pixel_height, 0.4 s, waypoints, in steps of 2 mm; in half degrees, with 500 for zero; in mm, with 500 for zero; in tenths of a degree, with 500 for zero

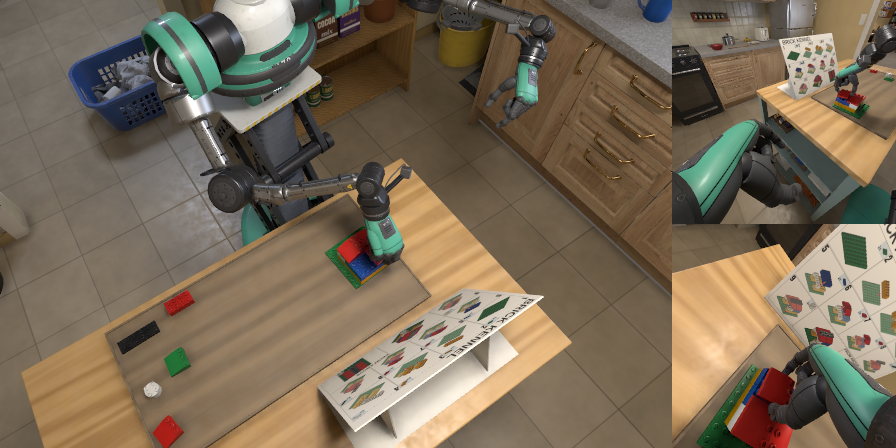R 64 1044 533, -26 96 6, 59 21 -78, 28, tips 14 17 124, 15 74 125, 6 45 62, -10 42 56, -22 41 51. L 371 954 877, -56 82 -12, -21 0 98, 38, tips 15 -10 124, 15 -84 125, 6 -43 74, -10 -40 66, -21 -39 59. Base. Camera 2014, -3 86 50, 100 4 0

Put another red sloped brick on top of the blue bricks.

R378251483500500500485t501507499i501493499m500500500r500500501l500500500 L494113530500500500501t500500500m500500500r500500499l500500500 B500500500
